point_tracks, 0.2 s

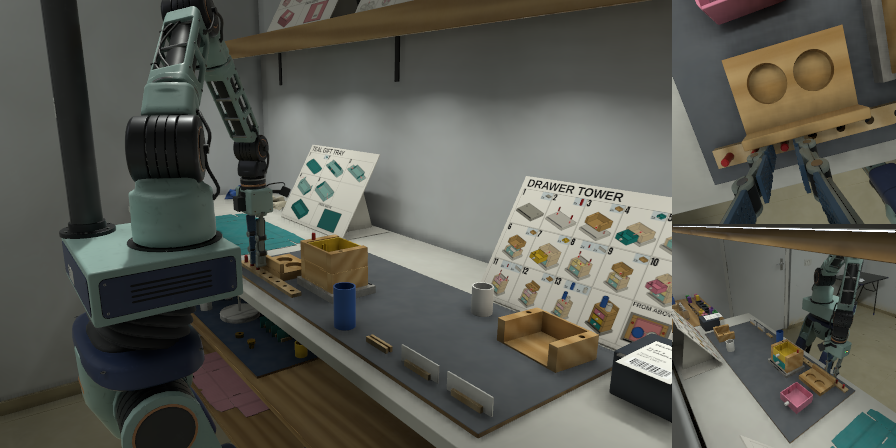R -202 85 1383, 2 97 24, 55 19 -82, 24. Base. Camera 466, -1 -97 -24
0: (254.0, 210.6, 1.354)
1: (253.0, 254.0, 1.401)
2: (260.4, 258.1, 1.364)
base: (0.000, 0.000, 0.000)

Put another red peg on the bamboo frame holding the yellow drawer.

0: (254.1, 214.1, 1.356)
1: (253.1, 257.2, 1.403)
2: (260.5, 261.4, 1.367)
